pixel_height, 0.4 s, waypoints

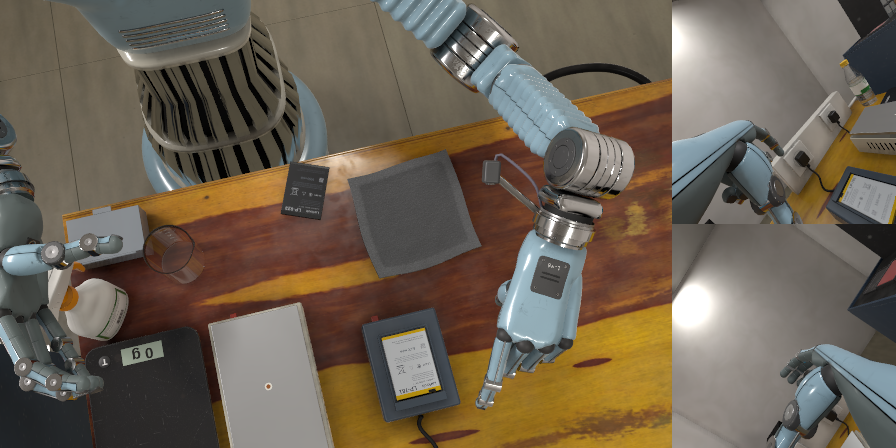R -232 615 76, 98 -12 -13, -12 4 -99, 108, tips 16 23 126, 25 155 127, 7 155 127, -11 156 122, -28 156 103. L 187 789 54, -9 98 -20, 29 22 93, 73, tips 16 -23 126, 16 -155 127, 7 -69 82, -9 -63 72, -20 -61 63. Camera 979, 0 97 26, 100 0 0

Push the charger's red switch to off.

R093312364 L510325161487522503501t500500499i500500500m500500500r499500501l501500500
